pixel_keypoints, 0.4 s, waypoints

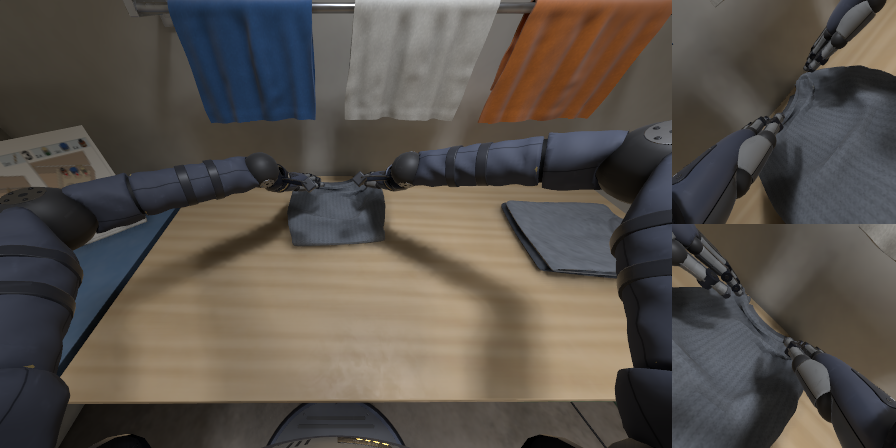R 117 -67 688, -1 64 77, -19 -76 63, 30, tips 55 104 75, 27 144 97, 4 153 102, -18 145 97, -40 123 85. L -99 -59 680, 3 64 77, -37 72 -59, 29, tips 56 -104 74, 27 -143 97, 4 -153 101, -18 -144 97, -40 -123 85. Base. Head 0 46. Camera 1322, 0 -70 -72

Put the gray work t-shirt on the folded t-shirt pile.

R550448373544506396541480405t500500500i500500500m500500500r500500500l500499501 L454453367459511391469487398t500500500i500500500r500500500 B500500500
